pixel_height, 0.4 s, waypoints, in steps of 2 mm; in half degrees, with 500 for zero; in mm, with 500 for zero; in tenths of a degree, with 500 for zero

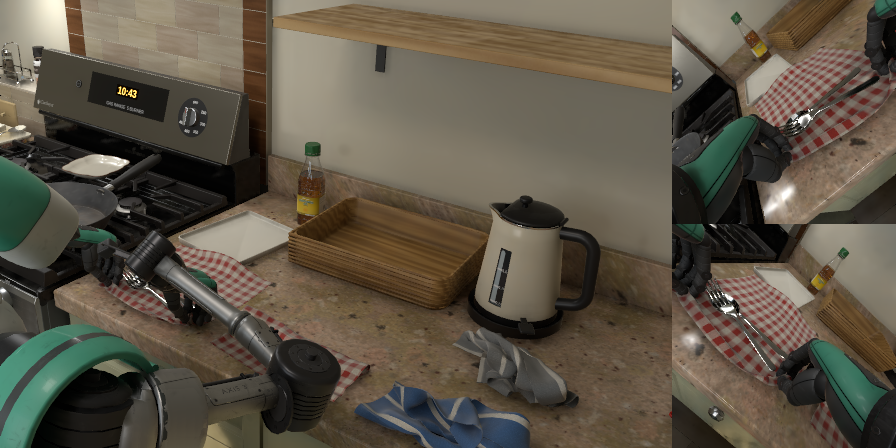R -244 710 1105, -2 100 7, 39 -6 92, 0, tips 15 48 120, 21 59 125, 4 57 124, -13 54 122, -28 56 109. L -420 710 1229, 8 100 1, -69 6 -72, 0, tips 17 -48 120, 22 -60 125, 4 -54 123, -12 -53 122, -28 -55 109. Base. Camera 1638, 2 42 91, 100 -4 0

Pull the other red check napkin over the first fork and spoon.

R184318463500500500500t503518490i500483493m500494498r500500500l500500500 L107281463500500500500t501482491i499517494m500504498r500501500l501501500
